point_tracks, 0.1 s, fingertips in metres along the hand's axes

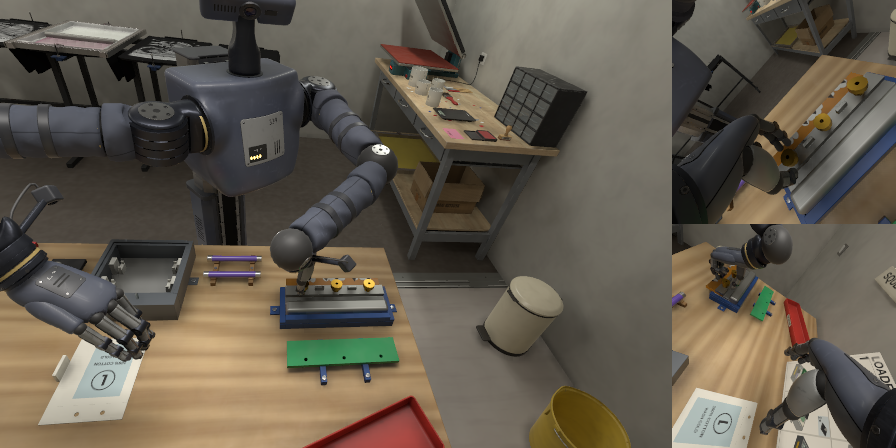R -339 157 499, -13 78 61, 99 16 1, 96, tips 15 -12 123, 21 106 124, 4 106 125, -13 107 122, -28 104 102. L -77 136 788, -14 78 61, -12 60 -79, 34, tips 15 -22 124, 24 -72 126, 6 -71 125, -10 -41 66, -21 -39 59. Base. Camera 670, 13 -78 -61
0: (78.8, 273.5, 0.426)
1: (66.5, 323.5, 0.498)
2: (144.9, 335.3, 0.500)
3 thumb: (0.015, -0.012, 0.123)
4 index: (0.021, 0.106, 0.124)
5 middle: (0.004, 0.106, 0.125)
6 ring: (-0.013, 0.107, 0.122)
7 little: (-0.028, 0.104, 0.102)
10: (306.5, 243.2, 0.714)
11: (299.5, 290.1, 0.766)
12: (304.2, 273.0, 0.809)
13 thumb: (0.015, -0.022, 0.124)
14 index: (0.024, -0.072, 0.126)
15 middle: (0.006, -0.071, 0.125)
16 ring: (-0.010, -0.041, 0.066)
17 little: (-0.021, -0.039, 0.059)
base: (0.000, 0.000, 0.000)

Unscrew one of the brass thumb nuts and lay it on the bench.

0: (79.0, 273.1, 0.426)
1: (66.7, 323.2, 0.498)
2: (145.1, 335.0, 0.500)
10: (306.5, 243.5, 0.714)
11: (298.3, 287.0, 0.774)
12: (306.5, 276.3, 0.803)
13 thumb: (0.015, -0.031, 0.124)
14 index: (0.024, -0.061, 0.126)
15 middle: (0.006, -0.062, 0.125)
16 ring: (-0.010, -0.041, 0.065)
